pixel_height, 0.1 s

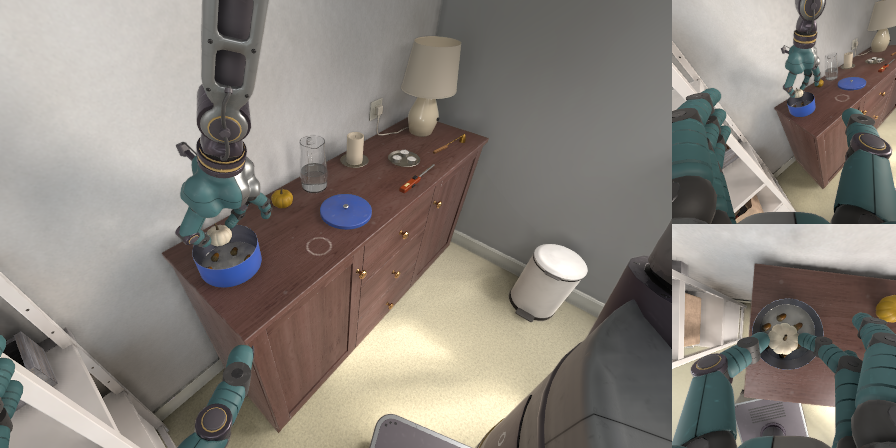R -282 524 569, -31 92 22, 58 0 81, 48, tips 0 -40 232, 37 124 232, 0 36 234, -37 124 232. L -227 356 152, -25 16 96, 94 27 20, 202, tips 0 120 232, 37 -117 234, 0 -117 234, -37 -117 234. Camera 661, 0 67 75, 100 0 0

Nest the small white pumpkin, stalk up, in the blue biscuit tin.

R218229133500500500486t500508498i500500500m500486496r500500500 L127373305500500500500
